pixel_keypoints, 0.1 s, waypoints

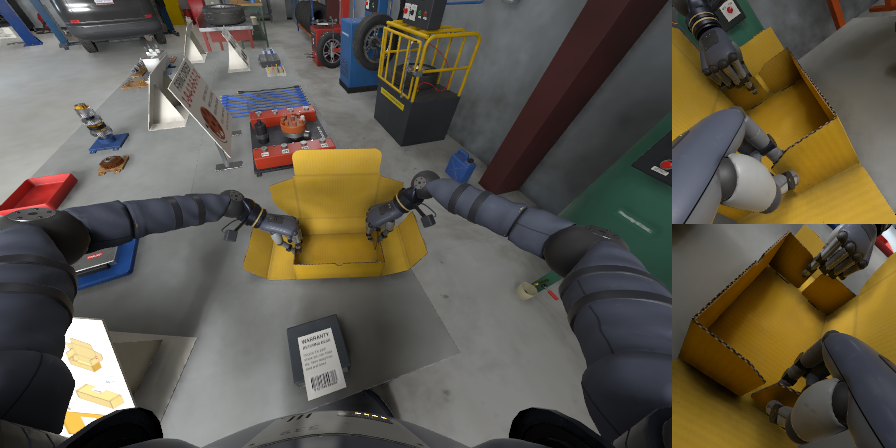R 128 44 709, 0 66 75, -100 5 -4, 3, tips 16 35 123, 15 61 126, 7 45 65, -10 42 57, -22 41 52. L -123 80 680, 25 74 63, -97 20 15, 0, tips 16 -42 123, 16 -53 125, 7 -45 63, -10 -43 56, -22 -41 51. Base. Head 0 49. Camera 1414, 0 -66 -75

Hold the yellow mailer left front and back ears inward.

R545480505544518505534519504t499496500i500502500m500500505r500499504l500499504 L444497515456541511462540512t506463477i510541471m500500500r500500500l500500500 B500500500 E497500
